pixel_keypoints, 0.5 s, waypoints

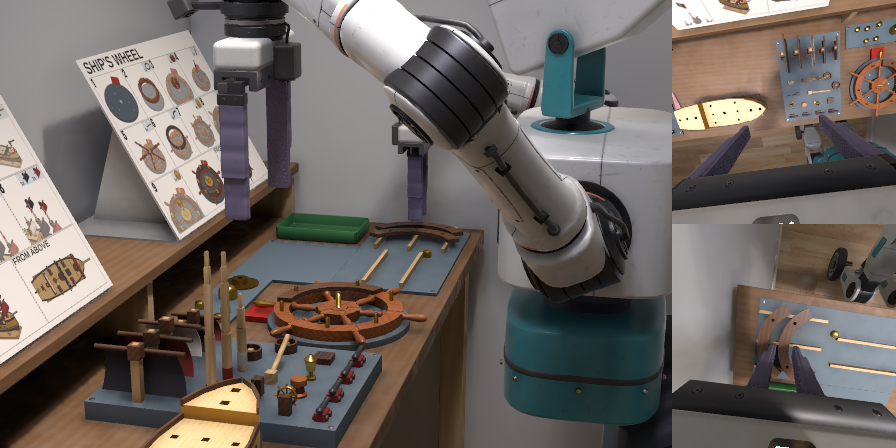R 147 -23 2017, 1 96 28, -26 27 -93, 30. L -82 -35 1199, 1 96 28, 26 -27 93, 128. Base. Camera 584, -1 -96 -27

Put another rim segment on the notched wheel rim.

R581405504583496504578507504 L420283500 B500500500
